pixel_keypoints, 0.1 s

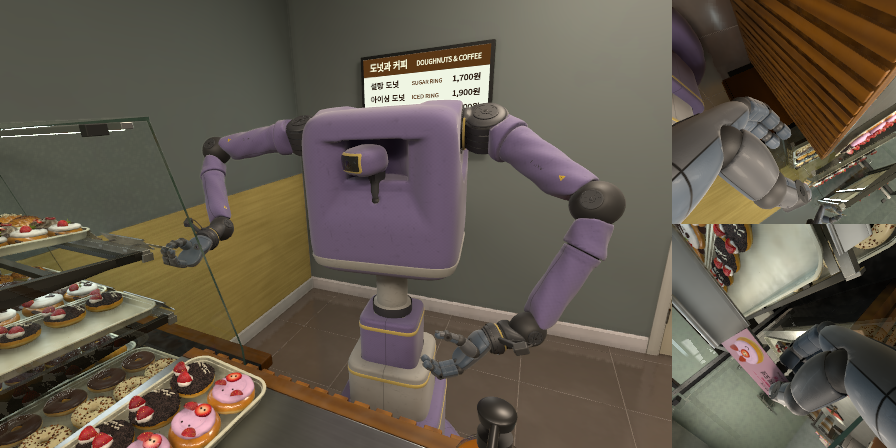R -409 65 892, -18 -23 -96, -22 96 -19, 0, tips 17 32 105, 26 44 106, 7 44 106. L 209 265 768, -95 -30 -8, 30 -91 -30, 53, tips 17 -6 105, 26 -75 106, 7 -75 106. Camera 1422, -6 -95 -29

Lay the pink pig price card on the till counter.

R361548501335530501332545500t501509497i500494497m500497498 L648707500603666501591703499t500500500i500500500m500500500
